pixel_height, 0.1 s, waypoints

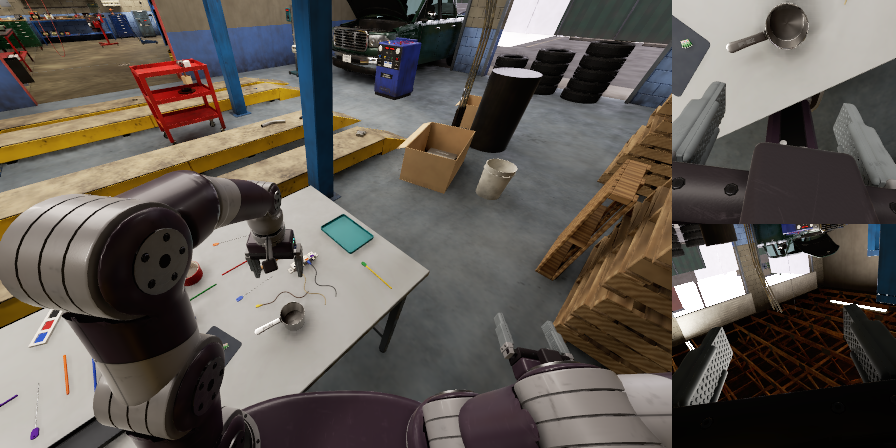R 440 565 258, 20 7 98, -98 1 20, 94. L -142 501 365, 0 100 0, 100 0 3, 94. Base. Camera 807, 0 68 73, 100 0 0

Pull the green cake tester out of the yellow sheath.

R522323242 L278269306500500500500 B527494488
